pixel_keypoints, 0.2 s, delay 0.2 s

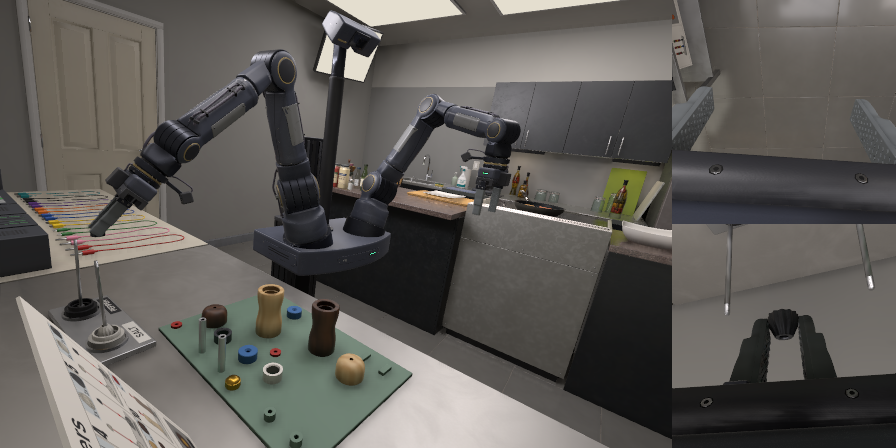R -456 6 635, -58 78 -21, 62 26 -74, 22. L 443 -44 984, -11 96 25, 70 -10 70, 110. Base. Camera 1291, 11 -96 -25

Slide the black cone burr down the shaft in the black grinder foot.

R283426524239490523239496533 L656416500655474500638479500 B500500500
